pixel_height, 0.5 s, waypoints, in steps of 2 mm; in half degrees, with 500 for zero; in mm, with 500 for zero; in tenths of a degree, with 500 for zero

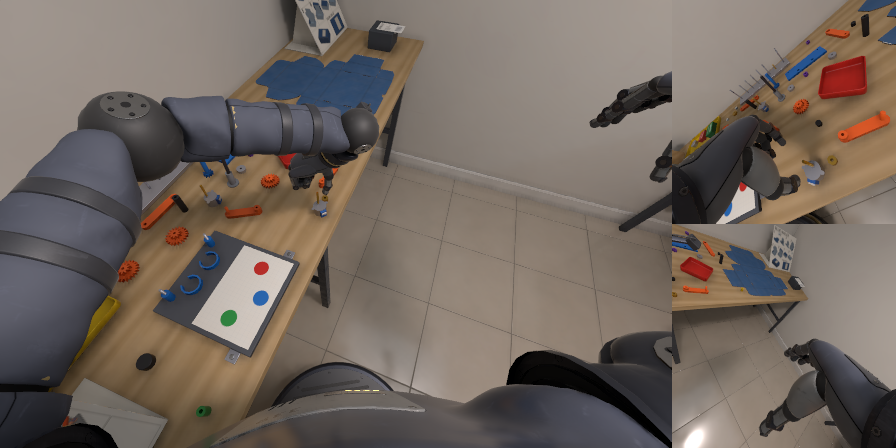R 429 266 320, 0 100 0, -14 0 99, 96, tips 15 -12 123, 21 106 124, 4 106 125, -13 107 122, -28 104 102. L -57 490 440, 0 100 0, 94 0 -35, 32, tips 15 -14 124, 16 -79 125, 6 -43 75, -10 -40 66, -21 -39 59. Base. Camera 1394, 0 83 56, 100 0 0

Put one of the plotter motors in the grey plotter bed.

R628144564t500500500 L318186449500498499501t500500500m500500500r500500501l500500501 B500500500
